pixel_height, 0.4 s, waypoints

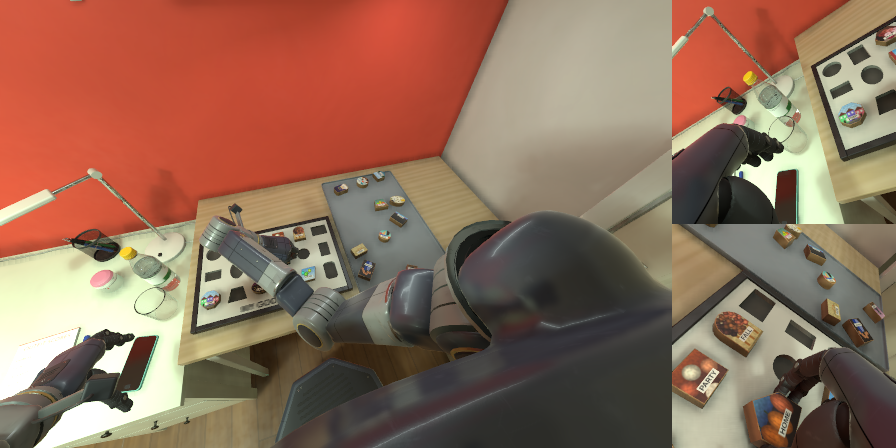R -176 633 360, -6 100 6, 96 4 28, 42, tips 15 17 124, 23 74 126, 6 74 125, -10 43 56, -22 42 51. L -385 487 43, 0 100 1, 51 0 -86, 96, tips 15 12 123, 21 -106 124, 4 -106 125, -13 -107 122, -28 -104 102. Base. Head -31 52. Camera 673, 0 79 62, 100 0 0

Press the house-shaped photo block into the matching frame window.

R281257036499500498485t501519497i499490498m500491498r500500500l501499501 L124368187499500500500 B500500501
